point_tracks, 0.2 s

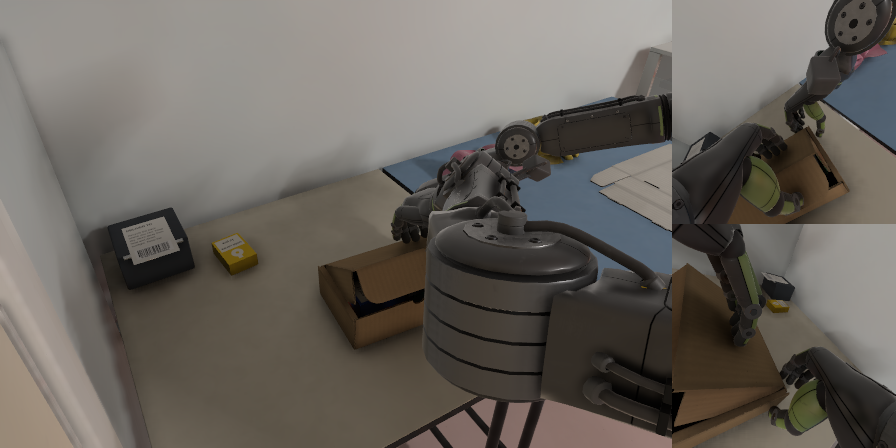R 164 27 920, -12 90 41, -93 -25 27, 41, tips 15 19 124, 21 75 126, 4 75 125, -12 75 122, -28 77 110. L 151 35 786, 11 73 68, 42 58 -69, 63, tips 15 -7 124, 21 -85 125, 4 -85 125, -12 -86 122, -28 -88 109. Base. Camera 616, -3 -81 -59
0: (441.4, 174.4, 0.871)
1: (444.3, 242.3, 0.912)
2: (410.9, 233.7, 0.928)
3: (0.015, 0.019, 0.124)
4: (0.021, 0.075, 0.126)
5: (0.004, 0.075, 0.125)
6: (-0.012, 0.075, 0.122)
7: (-0.028, 0.077, 0.110)
10: (436.5, 184.5, 0.705)
11: (450.2, 263.5, 0.757)
12: (419.5, 229.7, 0.815)
13: (0.015, -0.007, 0.124)
14: (0.021, -0.085, 0.125)
15: (0.004, -0.085, 0.125)
16: (-0.012, -0.086, 0.122)
17: (-0.028, -0.088, 0.109)
base: (0.000, 0.000, 0.000)

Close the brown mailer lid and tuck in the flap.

0: (441.2, 174.5, 0.871)
1: (444.1, 242.4, 0.912)
2: (410.8, 233.8, 0.928)
10: (436.0, 193.1, 0.712)
11: (445.4, 267.7, 0.773)
12: (416.8, 232.2, 0.825)
13: (0.015, -0.009, 0.125)
16: (-0.012, -0.087, 0.122)
